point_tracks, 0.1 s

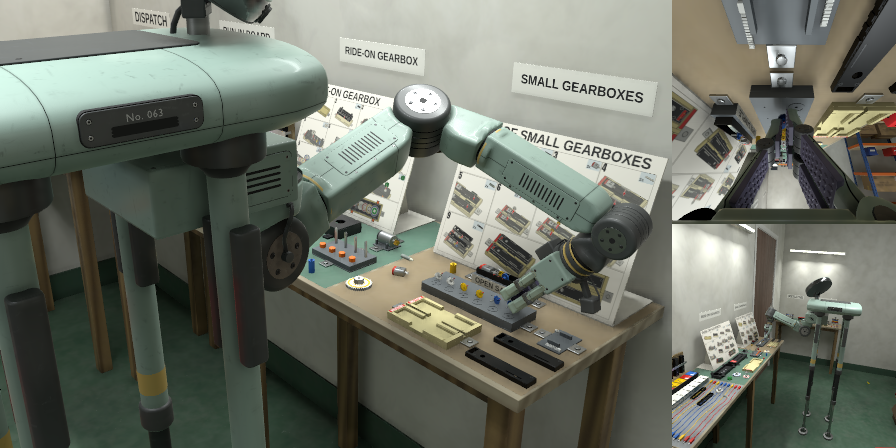R 315 128 1226, -44 48 76, -76 24 -60, 4. Base. Camera 628, -1 -93 -37
0: (562.6, 266.6, 1.134)
1: (519.4, 294.1, 1.233)
2: (511.0, 298.3, 1.218)
base: (0.000, 0.000, 0.000)

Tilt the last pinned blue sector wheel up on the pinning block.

0: (563.3, 269.9, 1.134)
1: (518.8, 296.0, 1.232)
2: (511.7, 299.5, 1.220)
